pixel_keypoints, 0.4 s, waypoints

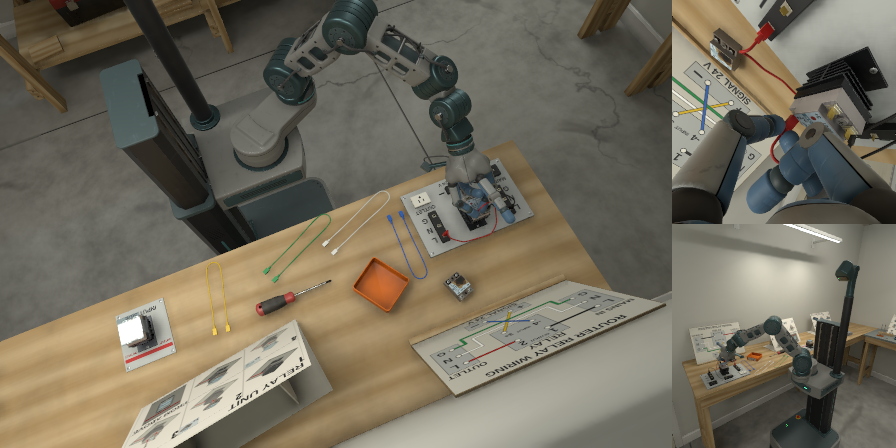R 349 -36 1103, 37 84 40, 88 -45 12, 0, tips 0 -12 159, -24 0 99, 0 7 154, -126 0 136. Base. Camera 1996, -7 -38 -92

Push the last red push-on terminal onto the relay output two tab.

R628410502637478502644473502t500516491i500500500m500488493r500500500 B500500500
